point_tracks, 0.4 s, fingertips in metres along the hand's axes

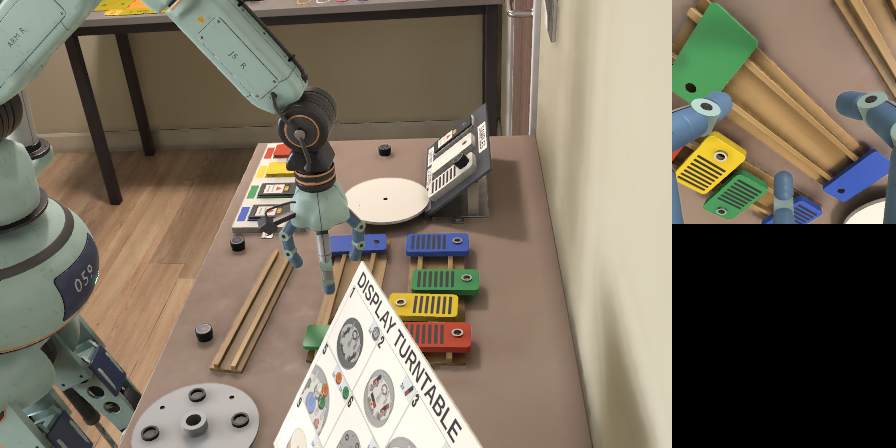R -15 65 1244, 10 84 54, -8 -53 84, 87, tips 0 -52 147, 45 26 147, -45 25 147. Base. Camera 803, -10 -84 -53
0: (317.3, 198.9, 1.180)
1: (328.0, 285.1, 1.199)
2: (323.4, 245.5, 1.290)
3 thumb: (0.000, -0.052, 0.147)
4 index: (0.045, 0.026, 0.147)
5 middle: (-0.045, 0.025, 0.147)
base: (0.000, 0.000, 0.000)

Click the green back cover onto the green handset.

0: (326.2, 233.8, 1.133)
1: (329.4, 323.7, 1.151)
2: (338.9, 279.1, 1.241)
